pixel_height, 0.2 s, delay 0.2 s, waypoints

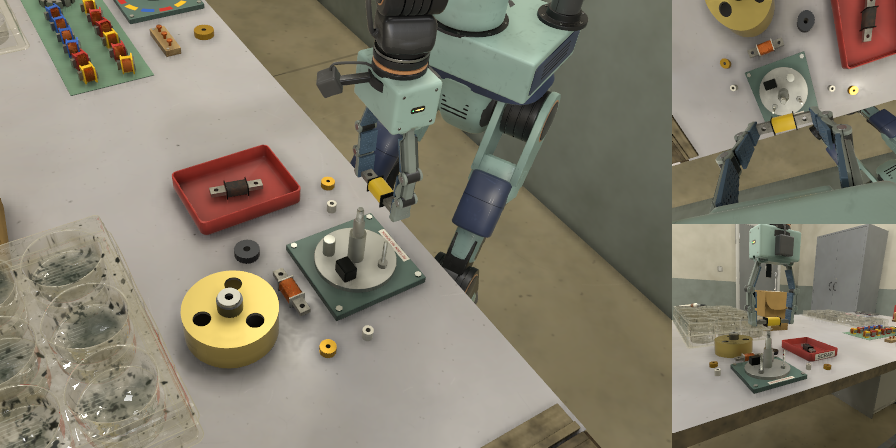R 93 598 671, -1 100 0, -45 0 89, 83. Base. Camera 755, 4 71 70, 100 -5 0

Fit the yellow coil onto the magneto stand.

R378190140501494500493 B500500500
